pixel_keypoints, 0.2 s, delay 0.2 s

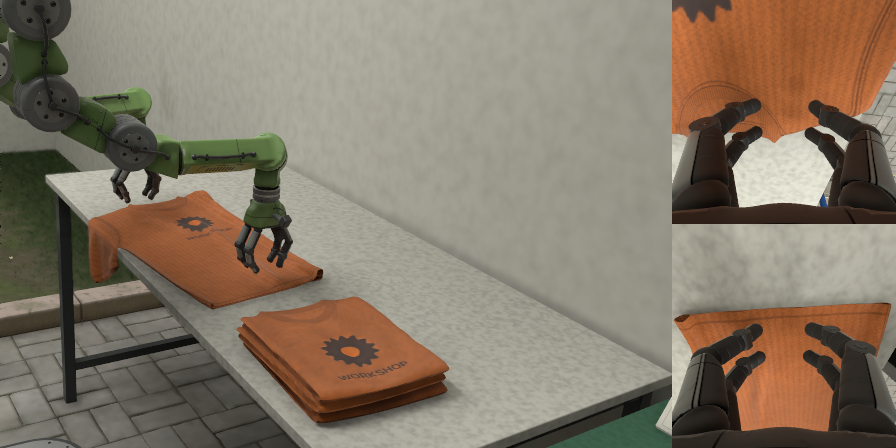R -163 85 1810, -7 94 34, -78 16 -61, 46, tips 19 -31 147, 18 31 147, -18 31 147, -18 -31 147. L -550 -80 2216, -7 94 34, -77 16 -62, 52, tips 18 35 146, 18 -34 146, -18 -34 146, -18 34 146. Base. Camera 775, 8 -94 -34

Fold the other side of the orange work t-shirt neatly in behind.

R413499491425569493398579490t500499500i500501500m500500500r500500500 L290400493280466495302460492t500500500i500500500m500499500r500500500 B500500500
